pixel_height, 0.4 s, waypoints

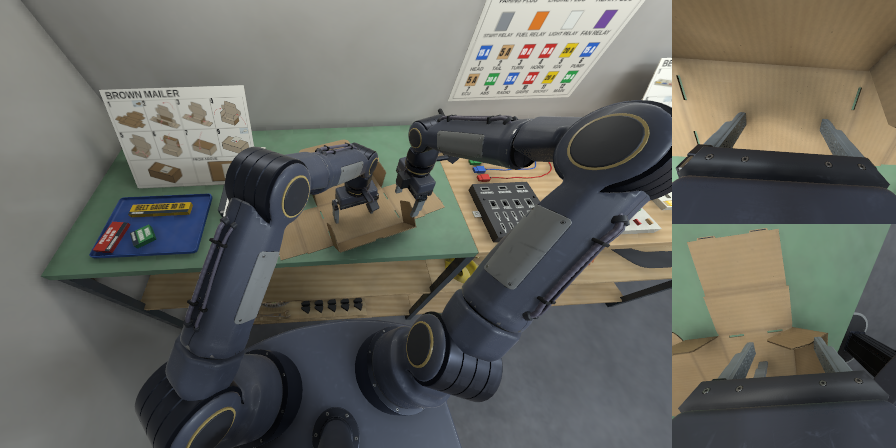R 205 563 460, 1 100 -2, 32 -2 -95, 85. L 57 637 466, 0 100 1, -95 0 -33, 107. Base. Head -9 56. Camera 652, 0 83 56, 100 0 0

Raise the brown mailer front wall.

R399189087502500501488 L353216003499501499501 B500500500 E499500
